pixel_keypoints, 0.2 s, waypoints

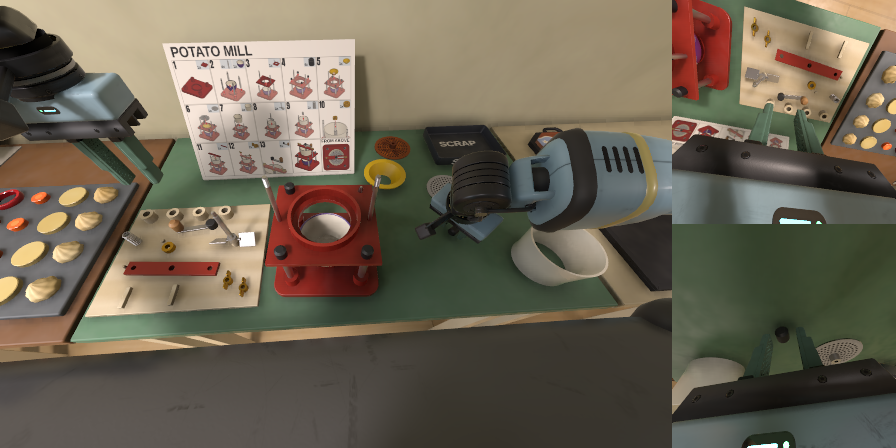R 267 9 506, 30 31 90, -63 -64 43, 34. L -285 -72 323, 1 56 83, -100 5 -3, 31. Base. Head -4 56. Camera 453, 0 -55 -83

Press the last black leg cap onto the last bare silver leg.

R627481521 L215290499285425500321423500 E500499
